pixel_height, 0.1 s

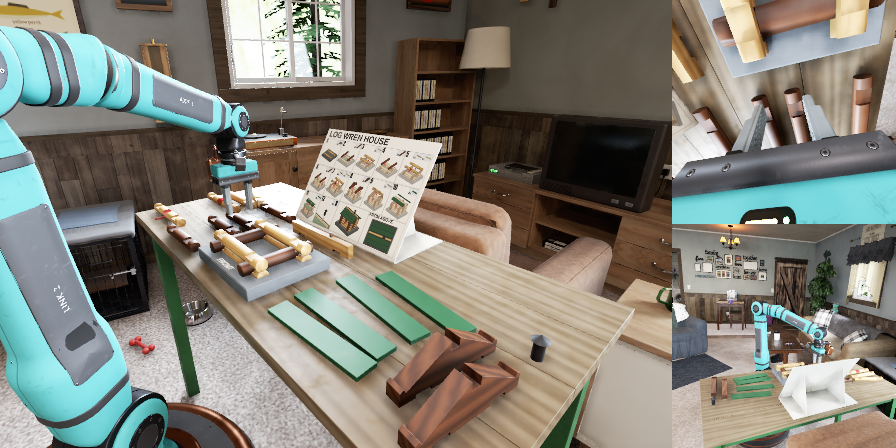R -266 311 924, 1 100 0, -77 1 -64, 47. Camera 405, -1 37 93, 100 2 0

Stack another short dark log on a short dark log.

R227207079500499501500
